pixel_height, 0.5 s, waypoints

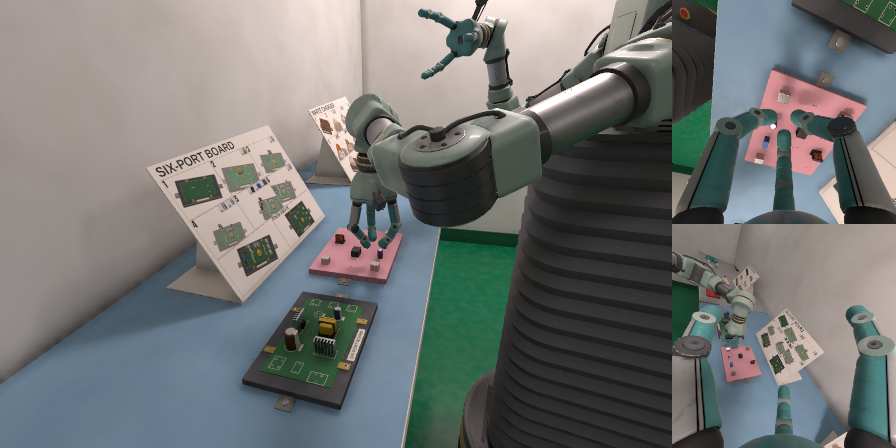R 251 -20 975, -78 7 -62, -62 6 78, 142, tips 0 -82 147, 71 41 147, -71 41 147. L 58 342 653, 0 100 0, -85 0 -52, 19, tips 0 17 147, 15 -9 147, -15 -9 147. Base. Camera 420, -2 42 91, 100 6 0

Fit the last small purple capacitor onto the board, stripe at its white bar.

R437042440500500500500t500500500 L379235068500481500499i499501499m500500500 B500500500
